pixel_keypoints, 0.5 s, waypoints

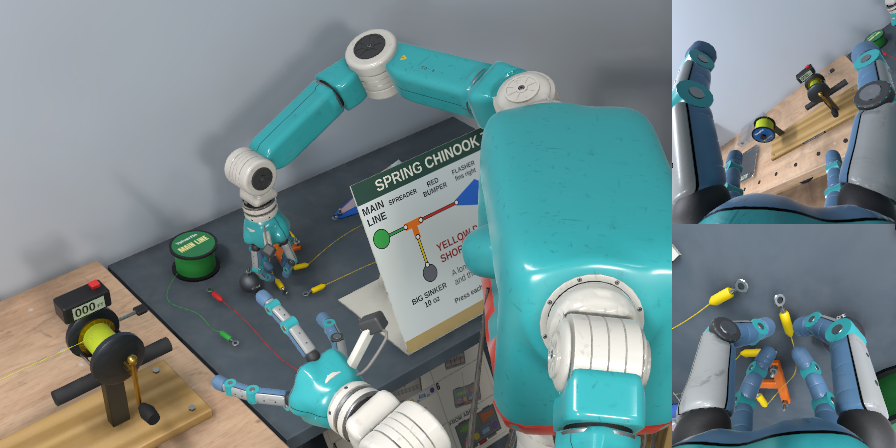R -106 81 2016, 18 79 58, -79 -24 56, 25, tips 0 -19 123, 20 0 123, 0 19 123, -20 0 123. L -68 142 1246, -64 -36 68, 76 -42 49, 126, tips 0 73 123, 73 0 123, 0 -73 123, -73 0 123. Base. Camera 1258, -3 -82 -57

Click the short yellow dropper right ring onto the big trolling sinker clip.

R415500503449576503430570504t500500500i500500500m500500500r500500500 L507763500 B500500500
